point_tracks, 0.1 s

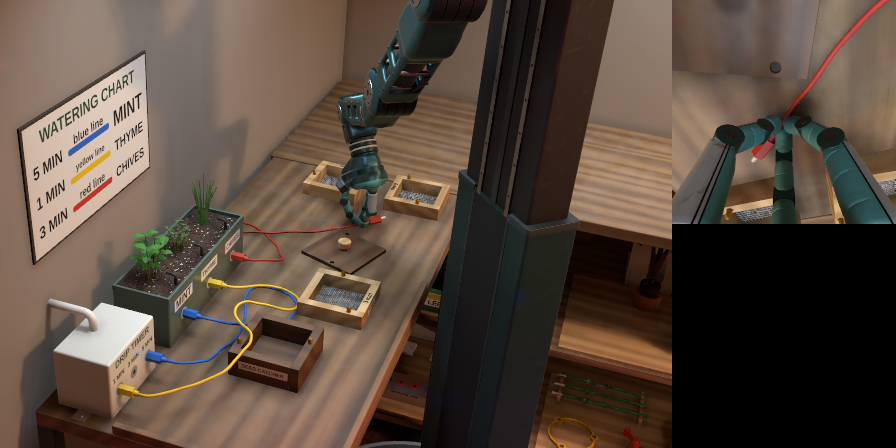R 54 -14 2074, -7 84 54, -44 -51 74, 3, tips 0 -12 154, 7 4 155, -7 4 154. Base. Camera 1042, 6 -86 -50
0: (364.1, 169.4, 2.010)
1: (361.8, 219.4, 2.065)
2: (357.0, 214.2, 2.082)
3: (0.000, -0.012, 0.154)
4: (0.007, 0.004, 0.155)
5: (-0.007, 0.004, 0.154)
base: (0.000, 0.000, 0.000)

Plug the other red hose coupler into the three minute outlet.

0: (364.3, 171.4, 2.012)
1: (361.8, 220.9, 2.069)
2: (357.7, 216.3, 2.084)
3: (0.000, 0.000, 0.148)
4: (-0.007, -0.004, 0.146)
5: (0.006, -0.003, 0.146)
